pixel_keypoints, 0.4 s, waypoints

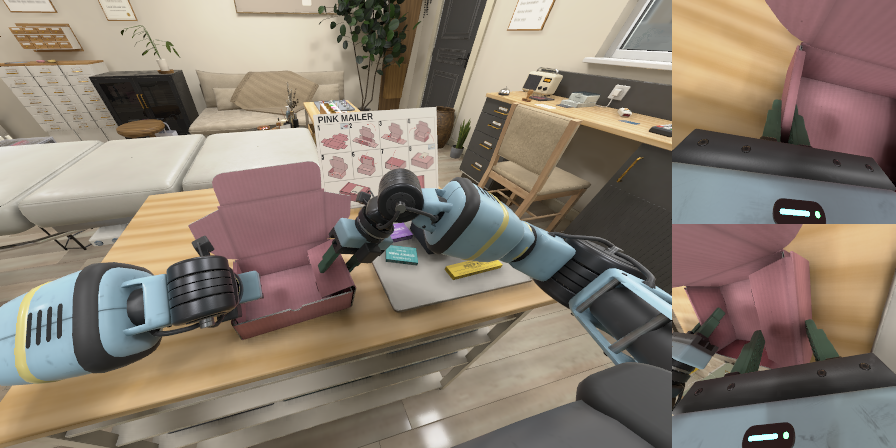R 2 91 482, -49 66 56, 82 12 56, 58. L -204 151 477, -17 33 93, 95 -19 24, 9. Base. Head -14 41. Camera 456, 0 -76 -65

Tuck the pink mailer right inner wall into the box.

R507535455481573558512562508 L387600500409602498399606502 B500500500 E501500
